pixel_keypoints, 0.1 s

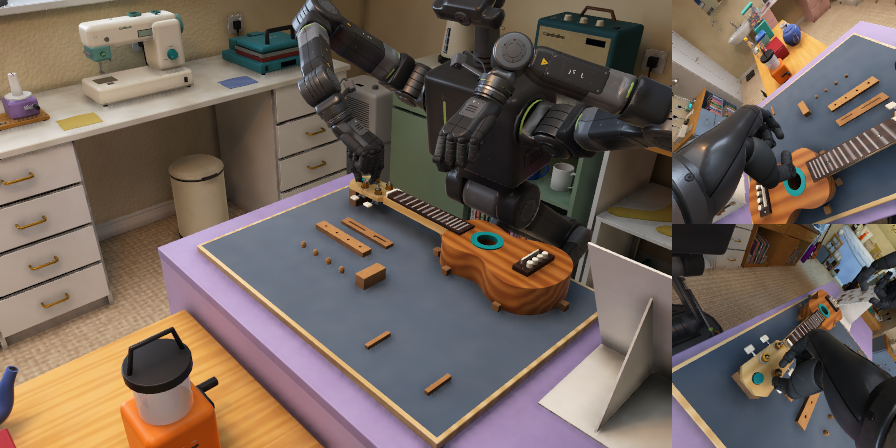R 65 -103 1337, 1 86 51, 87 24 -42, 8, tips 16 30 125, 15 62 125, 7 45 63, -10 43 56, -22 42 51. L 219 -98 1113, 0 86 51, 77 -33 55, 10, tips 17 -29 106, 17 -65 108, 6 -43 74, -10 -40 66, -21 -39 59. Base. Camera 686, -1 -86 -51

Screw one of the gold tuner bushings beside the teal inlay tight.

R529352500521428496536428503t499498499i499503500m500499506r500498505l501498504 L624326500t500500500i500500500m500500500r500500500l500500500 B500500500
